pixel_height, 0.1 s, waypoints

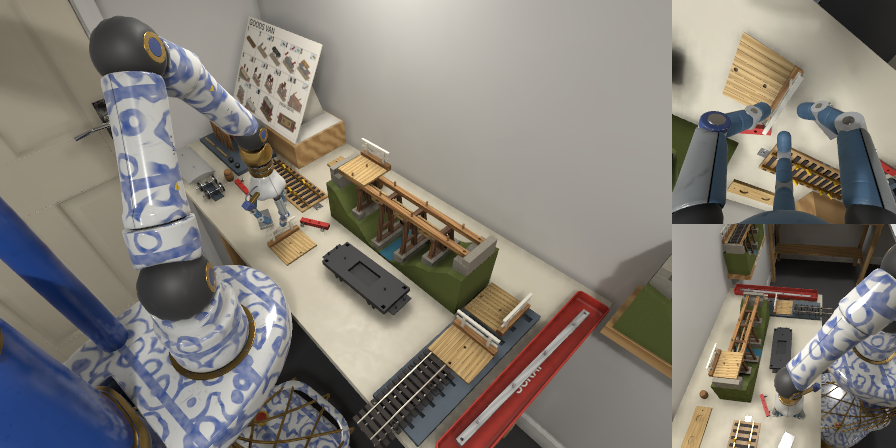R -225 698 732, 3 100 -4, -64 5 76, 34, tips 0 -25 147, 22 13 147, -22 13 147. Base. Camera 778, -7 71 70, 100 10 0

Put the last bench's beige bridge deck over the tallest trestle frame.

R278224049495500496499i500500500m500500500 B500500500
